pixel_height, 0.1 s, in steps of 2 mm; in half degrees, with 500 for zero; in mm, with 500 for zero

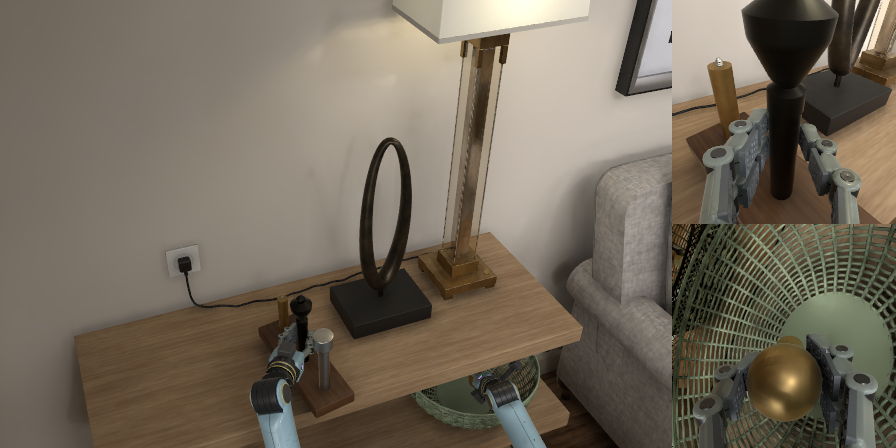R 396 1566 1476, -12 57 81, 67 65 -36, 42. L -71 1206 1268, 24 17 96, 97 -1 -24, 25. Camera 2100, 0 58 82, 100 -1 0

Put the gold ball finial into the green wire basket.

R472378260498491486490 L296328450501482500475
